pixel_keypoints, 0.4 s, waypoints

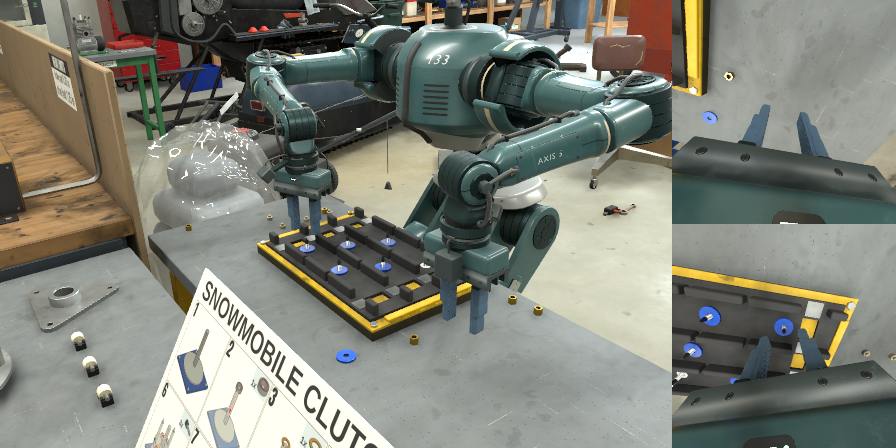R -62 4 1249, 5 92 40, -82 -19 53, 39. L 180 132 879, 5 92 39, 63 28 -72, 39. Base. Camera 585, -5 -91 -40

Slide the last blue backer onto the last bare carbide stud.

R465416499481504499457496499 L628523500 B499499500
